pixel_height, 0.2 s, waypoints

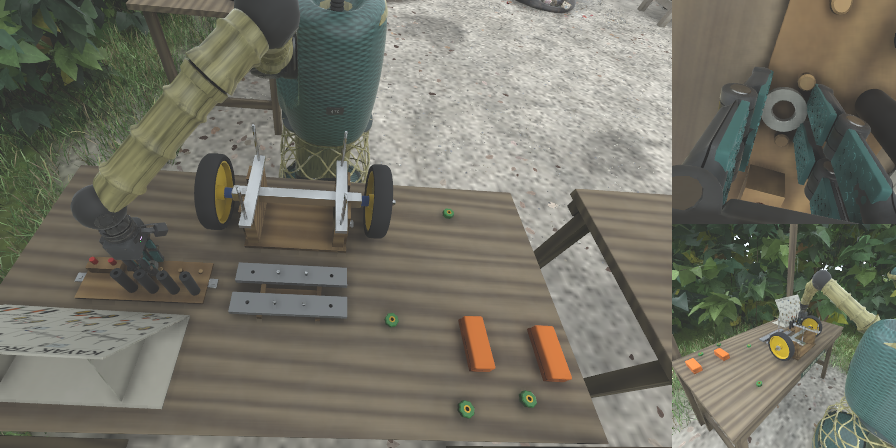R -415 742 374, 0 100 0, 4 0 -100, 29. Base. Camera 768, 6 82 57, 100 -8 0

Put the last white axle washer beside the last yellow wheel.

R148262026500499500490
